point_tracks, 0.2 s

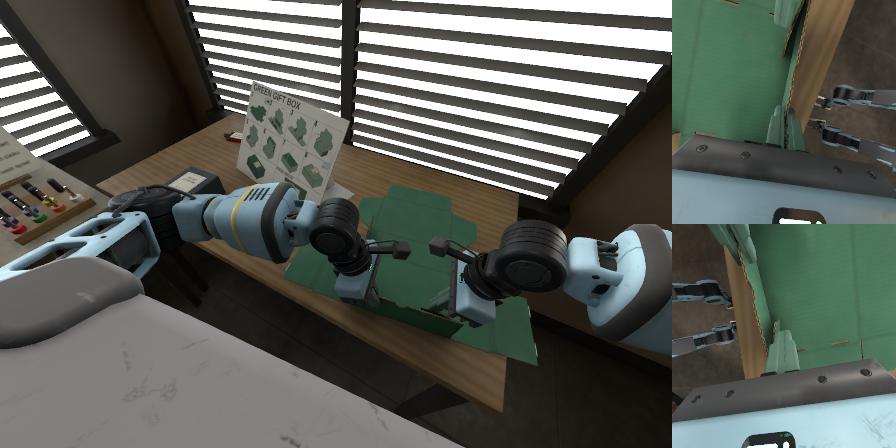R 199 158 474, -25 57 79, 34 -71 62, 0. L 81 154 495, 40 72 57, -34 69 -63, 3. Base. Head 22 48. Camera 537, 0 -67 -74
0: (480.0, 280.2, 0.380)
1: (435.7, 308.2, 0.468)
2: (436.5, 298.9, 0.481)
10: (354.2, 261.3, 0.426)
11: (373.3, 303.0, 0.488)
12: (375.9, 293.2, 0.502)
base: (0.000, 0.000, 0.000)
head: (0.383, 0.839)

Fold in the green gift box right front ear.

0: (489.7, 269.0, 0.367)
1: (442.0, 303.7, 0.450)
2: (443.3, 287.4, 0.472)
10: (354.2, 261.0, 0.426)
11: (372.0, 307.7, 0.480)
12: (377.2, 288.4, 0.509)
